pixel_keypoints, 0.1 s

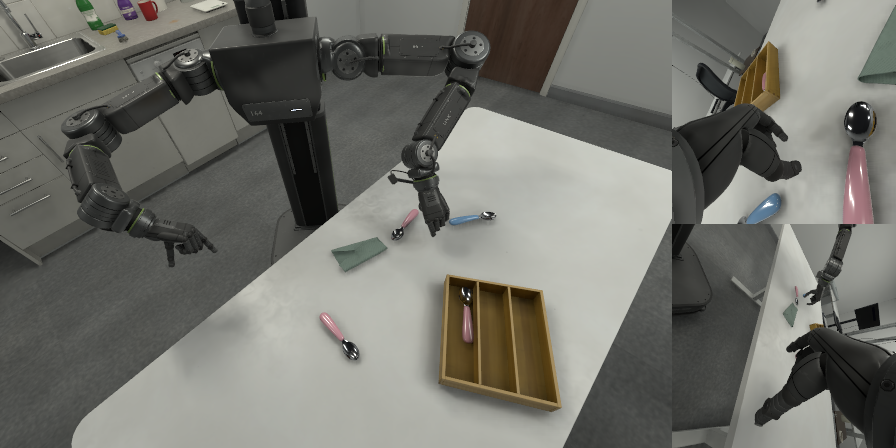R -335 76 727, 20 84 50, 94 -31 15, 61, tips 13 -11 103, 13 89 104, 5 37 63, -9 33 56, -18 32 50. L 256 9 845, 27 60 75, -15 -75 65, 19, tips 13 -17 104, 13 -62 105, 5 -36 62, -8 -34 55, -17 -33 50. Camera 714, -10 -64 -76

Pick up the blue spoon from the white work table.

R333481500341554501372539499t500500500i500500500m500500500r500500500l500500500 L603446497600481500606501494t500500500i500500500m500500500r500499500l500500500
